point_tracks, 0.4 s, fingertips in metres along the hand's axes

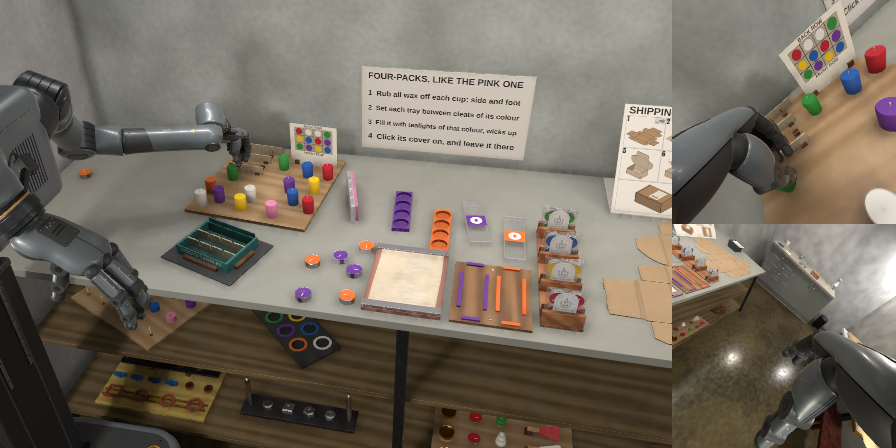R -309 97 850, 3 81 58, 98 9 -17, 96, tips 17 -13 122, 29 106 123, 6 107 125, -18 107 121. L -290 -195 1982, 4 81 59, -36 56 -74, 13, tips 16 -32 124, 25 -62 124, 6 -62 125, -13 -41 66. Base. Camera 1883, -3 -81 -58
0: (74.7, 222.7, 0.780)
1: (58.3, 292.3, 0.860)
2: (139.8, 302.3, 0.840)
3 thumb: (0.017, -0.013, 0.122)
4 index: (0.029, 0.106, 0.123)
5 middle: (0.006, 0.107, 0.125)
6 ring: (-0.018, 0.107, 0.121)
10: (234.9, 123.8, 1.911)
11: (237.3, 161.7, 1.970)
12: (242.5, 156.4, 1.995)
13 thumb: (0.016, -0.032, 0.124)
14 index: (0.025, -0.062, 0.124)
15 middle: (0.006, -0.062, 0.125)
16 ring: (-0.013, -0.041, 0.066)
base: (0.000, 0.000, 0.000)

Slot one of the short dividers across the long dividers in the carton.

0: (74.9, 222.5, 0.780)
1: (58.4, 292.2, 0.860)
2: (139.9, 302.1, 0.840)
10: (239.7, 121.1, 1.972)
11: (241.7, 158.2, 2.029)
12: (246.1, 153.1, 2.055)
14 index: (0.024, -0.061, 0.124)
16 ring: (-0.013, -0.041, 0.067)
